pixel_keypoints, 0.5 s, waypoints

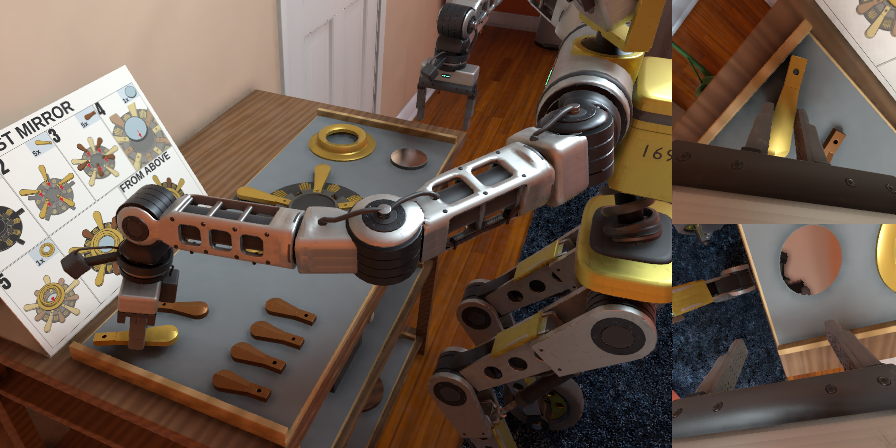R 229 -225 1267, -1 80 60, -91 -26 33, 90. L -281 154 843, -25 79 56, -12 -60 79, 24. Base. Camera 1457, 1 -80 -60

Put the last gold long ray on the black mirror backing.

R612262500 L375508537367590530363604554
